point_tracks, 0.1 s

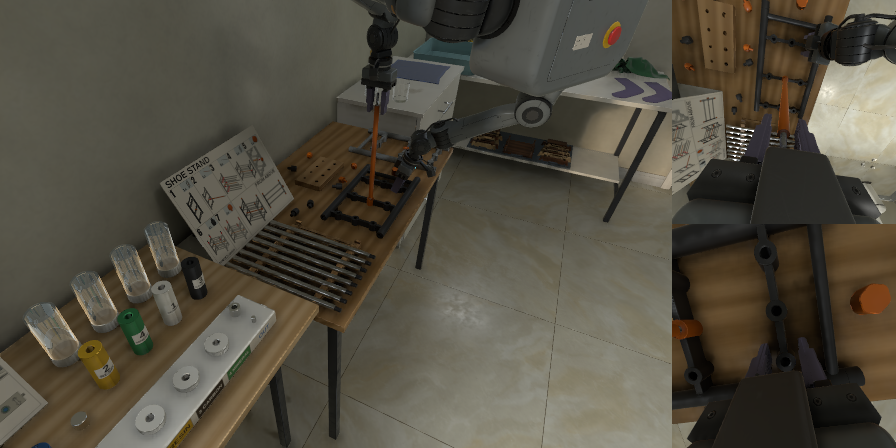R 234 -145 1540, -29 66 69, 46 -54 70, 40. L 127 -359 1256, -1 78 62, 89 29 -35, 35. Base. Camera 862, 0 -78 -62
0: (409.4, 160.9, 1.457)
1: (393.6, 188.9, 1.519)
2: (399.1, 181.4, 1.561)
10: (378.8, 67.9, 1.182)
11: (384.1, 109.1, 1.246)
12: (367.8, 105.7, 1.266)
base: (0.000, 0.000, 0.000)

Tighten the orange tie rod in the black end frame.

0: (409.6, 161.2, 1.457)
1: (395.7, 186.6, 1.534)
2: (397.6, 184.1, 1.548)
10: (378.8, 68.3, 1.182)
11: (380.2, 108.6, 1.252)
12: (371.6, 106.8, 1.262)
